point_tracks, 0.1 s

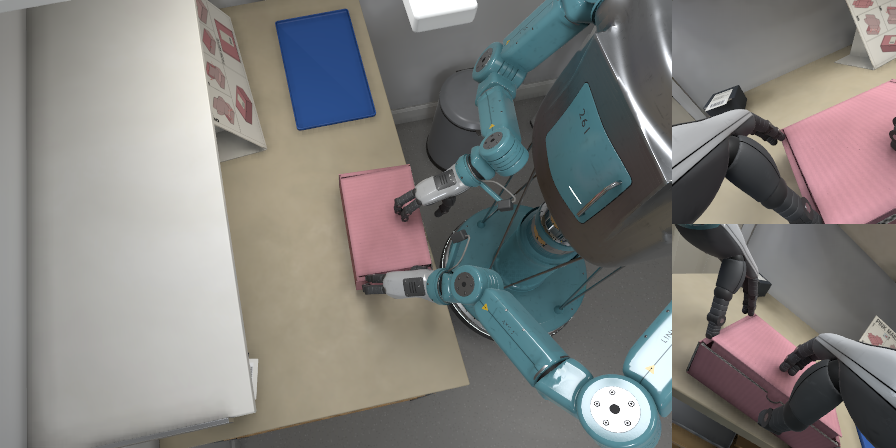R 184 -22 1115, -12 45 88, -98 8 -17, 62, tips 15 12 125, 21 86 126, 4 92 125. L 122 107 1080, -5 -2 100, 98 -19 5, 96, tips 15 14 122, 21 -101 125, 4 -106 126. Base. Camera 1135, -2 -35 -94
0: (438.5, 183.1, 1.009)
1: (440.5, 211.1, 1.122)
2: (403.4, 213.9, 1.109)
3: (0.015, 0.012, 0.125)
4: (0.021, 0.086, 0.126)
5: (0.004, 0.092, 0.125)
10: (405.5, 282.9, 0.960)
11: (422.0, 269.5, 1.082)
12: (366.8, 280.6, 1.077)
13: (0.015, 0.014, 0.122)
14: (0.021, -0.101, 0.125)
15: (0.004, -0.106, 0.126)
base: (0.000, 0.000, 0.000)

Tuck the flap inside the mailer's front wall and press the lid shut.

0: (440.7, 185.0, 1.020)
1: (446.4, 211.7, 1.132)
2: (407.8, 215.6, 1.122)
3: (0.015, 0.006, 0.125)
5: (0.004, 0.086, 0.126)
10: (405.7, 283.6, 0.968)
11: (420.9, 270.8, 1.089)
12: (370.0, 281.1, 1.085)
13: (0.013, 0.005, 0.125)
14: (0.020, -0.090, 0.128)
